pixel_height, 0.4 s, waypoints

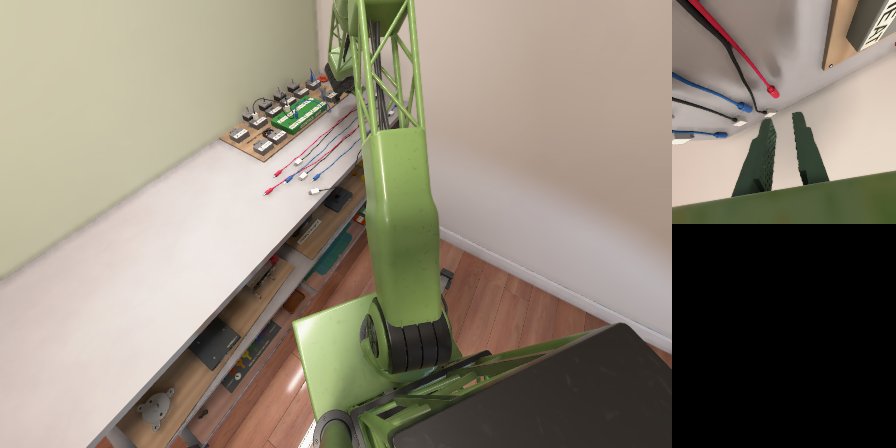R 101 568 1106, 36 61 71, -77 -24 60, 21. Base. Head -20 55. Camera 632, 0 82 57, 100 0 0

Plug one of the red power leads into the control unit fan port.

R357098032498495468500 B500500500 E500500
